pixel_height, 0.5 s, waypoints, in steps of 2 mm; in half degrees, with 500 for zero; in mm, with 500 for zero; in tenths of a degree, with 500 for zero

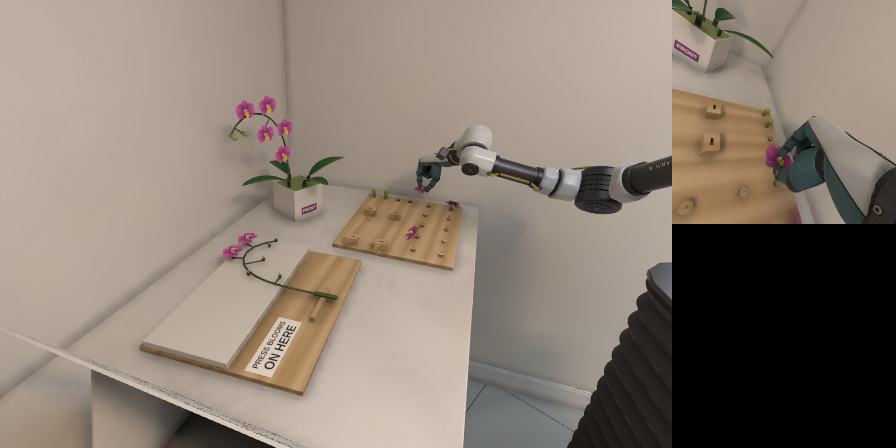R 281 434 1097, -12 98 16, -56 -20 80, 4, tips 14 33 124, 16 60 126, 6 44 69, -10 41 61, -22 40 55. Base. Camera 1333, 1 46 89, 100 -2 0

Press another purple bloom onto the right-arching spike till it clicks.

R424185450500500500496t500505499i501495499m500500500r500500500l500500500 B518492571
